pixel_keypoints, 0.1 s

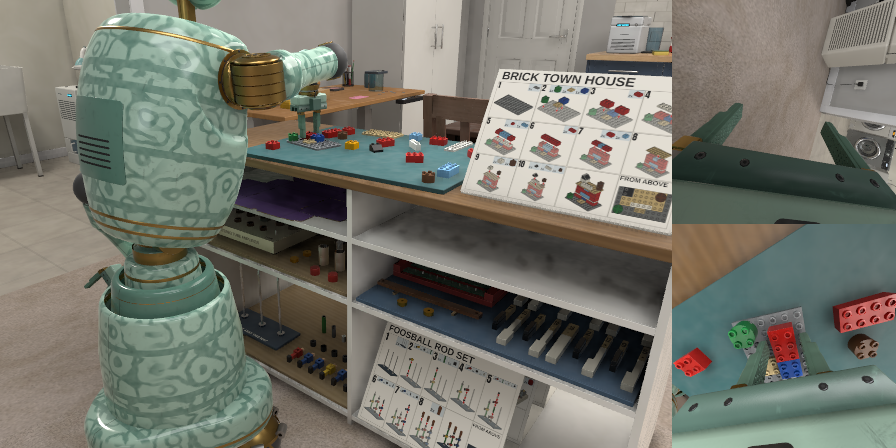R -84 -292 1678, 2 93 36, 77 -24 59, 43. L -723 236 1601, -76 59 27, -59 -80 11, 110. Base. Camera 1148, -1 -93 -36

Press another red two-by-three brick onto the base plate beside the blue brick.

R473298494 L290580500 B500500500
